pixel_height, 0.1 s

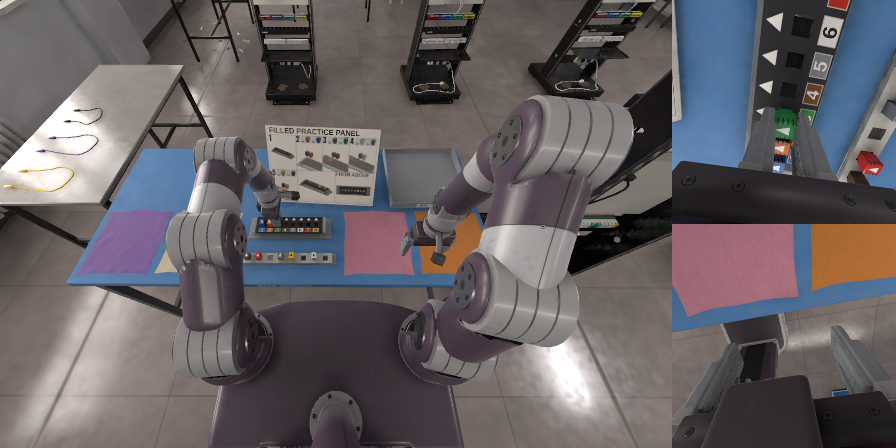R 246 651 307, 0 100 -1, 100 0 0, 94. L -221 791 496, 0 100 0, -1 0 -100, 21. Base. Camera 852, 0 85 52, 100 0 0

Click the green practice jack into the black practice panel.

R420249201 L276220056500500500479 B500500500
